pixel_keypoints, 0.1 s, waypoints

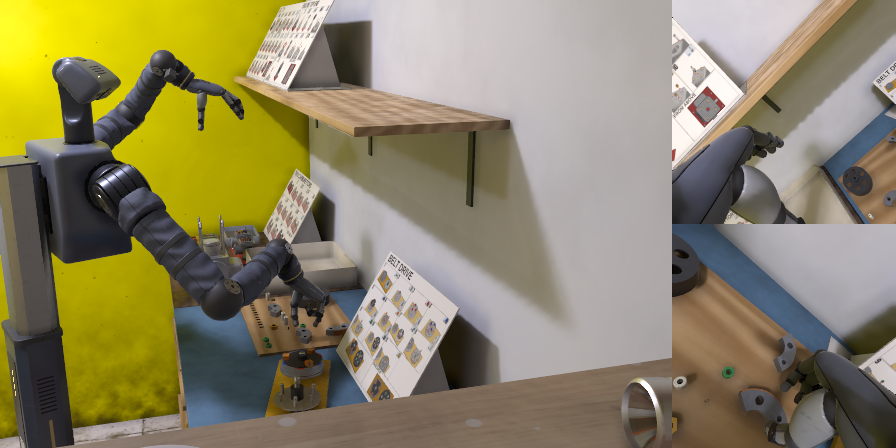R -80 265 1936, -13 97 21, 95 7 30, 23, tips 15 20 125, 15 73 125, 6 43 74, -10 40 66, -22 39 59. L -329 -294 2046, 25 91 34, -96 28 -5, 96, tips 15 12 123, 21 -106 124, 4 -106 125, -13 -107 122, -28 -104 102. Camera 1609, -1 -97 -26

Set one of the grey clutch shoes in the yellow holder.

R475586503461648502479649503t500499500i500500500m500500500r500501499l501501499 L372284500
